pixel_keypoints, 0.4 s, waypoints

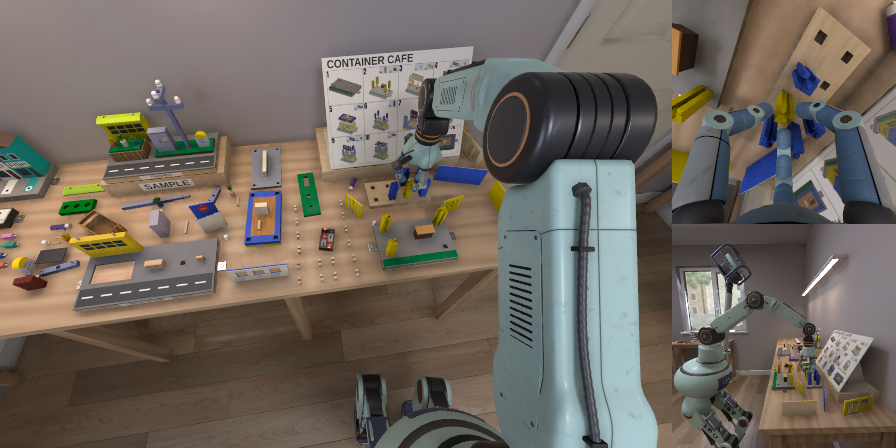R 211 -120 794, 0 54 84, -14 -83 53, 31, tips 0 -23 147, 21 12 146, -20 11 147. Base. Camera 1448, 0 -54 -84

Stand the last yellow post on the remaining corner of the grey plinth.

R585390511576446513572429507t500501500i500500500m500500500
